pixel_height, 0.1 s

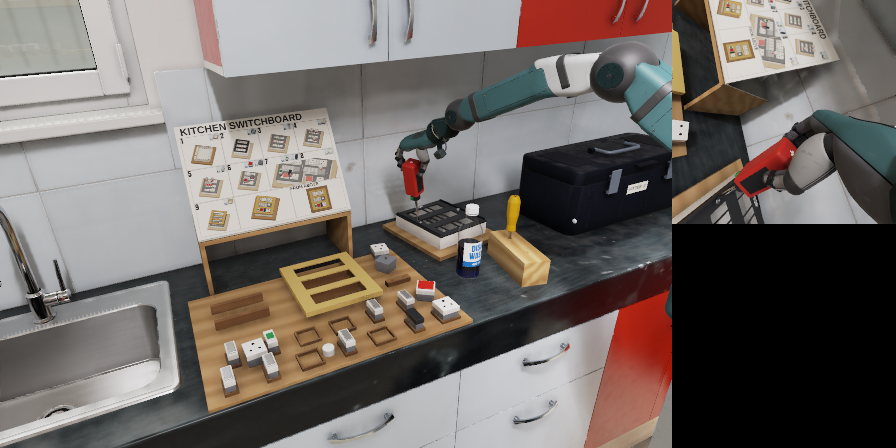R 193 395 1193, 4 92 39, -81 -20 55, 36, tips 17 21 125, 20 73 125, 4 72 125. Base. Camera 652, -2 42 91, 100 6 0

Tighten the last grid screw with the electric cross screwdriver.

R416160276498506502485t499529491i500480494m501491497 B500500500
